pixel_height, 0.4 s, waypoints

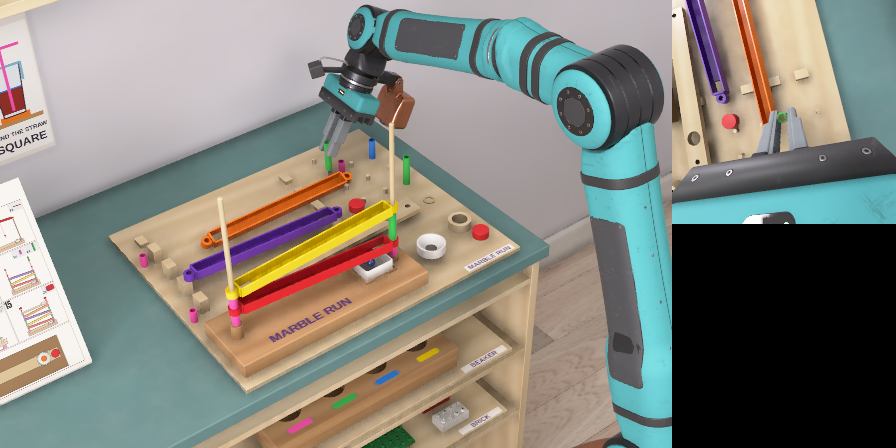R -59 1134 1669, -41 87 -27, -55 0 84, 11. Camera 1209, -3 62 79, 100 4 0

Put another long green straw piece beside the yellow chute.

R303148163500496500496
